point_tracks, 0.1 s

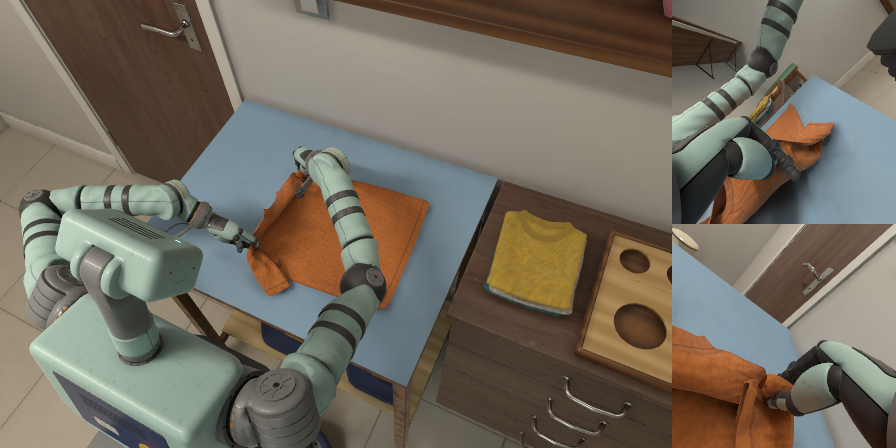R -81 -134 1381, -4 35 94, -51 -81 28, 0, tips 11 29 106, 18 41 105, 3 44 107. L -213 60 1267, 40 58 71, -87 -2 50, 0, tips 10 -63 89, 16 -28 98, 3 -63 106. Base. Camera 1125, -10 -55 -83
0: (302.0, 147.5, 1.269)
1: (304.9, 173.3, 1.378)
2: (301.0, 167.0, 1.384)
3: (0.011, 0.029, 0.106)
4: (0.018, 0.041, 0.105)
5: (0.003, 0.044, 0.107)
10: (214.9, 218.9, 1.181)
11: (240.1, 248.8, 1.272)
12: (246.9, 249.1, 1.262)
13: (0.010, -0.063, 0.089)
14: (0.016, -0.028, 0.098)
15: (0.003, -0.063, 0.106)
base: (0.000, 0.000, 0.000)

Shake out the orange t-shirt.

0: (295.1, 148.0, 1.285)
1: (299.5, 174.2, 1.394)
2: (295.6, 168.1, 1.400)
3: (0.018, 0.070, 0.082)
4: (0.013, 0.016, 0.089)
5: (0.005, 0.027, 0.097)
10: (210.7, 219.2, 1.197)
11: (235.2, 248.7, 1.288)
12: (241.9, 249.1, 1.279)
13: (0.018, -0.071, 0.082)
14: (0.014, -0.022, 0.094)
15: (0.003, -0.057, 0.105)
